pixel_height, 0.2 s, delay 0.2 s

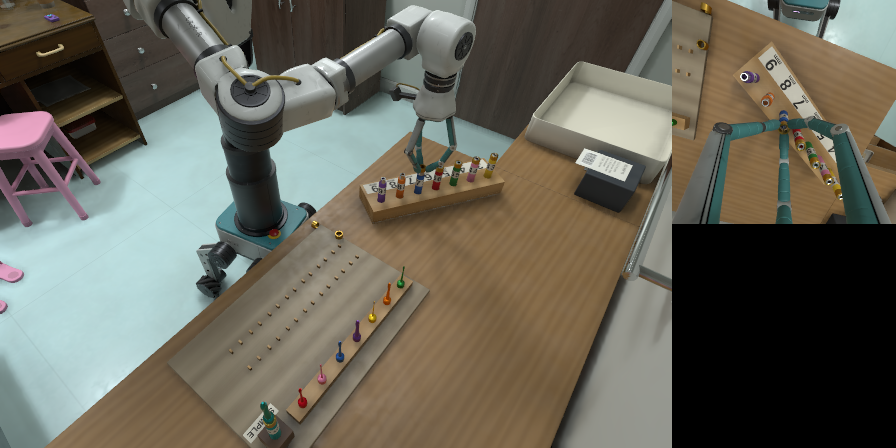R 192 598 724, 0 100 2, 77 -1 64, 12, tips 0 -13 198, 11 6 199, -11 6 199. Base. Camera 724, -1 74 67, 100 1 0

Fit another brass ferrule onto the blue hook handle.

R421168118500500500499t500517494i476486488m523486490 B500500500
